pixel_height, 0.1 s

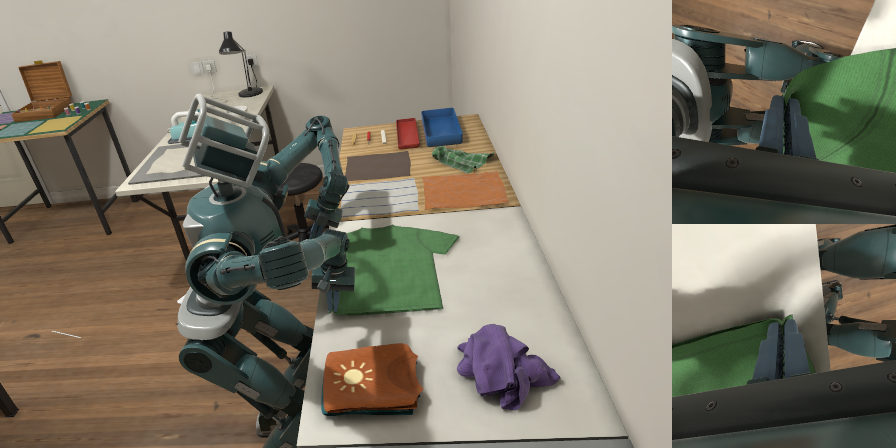R -139 919 1104, -16 99 2, -98 -16 7, 4. L -200 898 1431, -47 88 2, 88 47 -6, 4. Base. Camera 950, -7 51 86, 99 14 0

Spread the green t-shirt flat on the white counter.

R331305032499500501496 L312236052500500501496 B500500500
